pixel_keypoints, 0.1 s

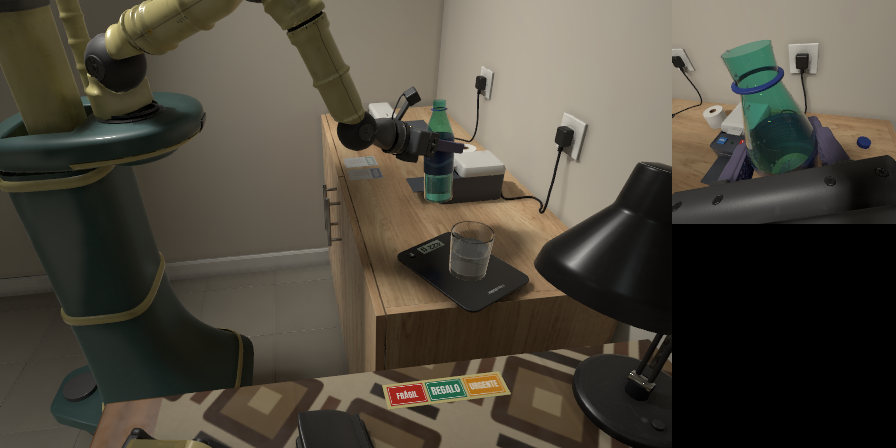R 236 -169 949, 88 4 48, 44 35 -83, 59. Camera 1377, -4 -85 -52

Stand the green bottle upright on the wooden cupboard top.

R560396541593396536613411547
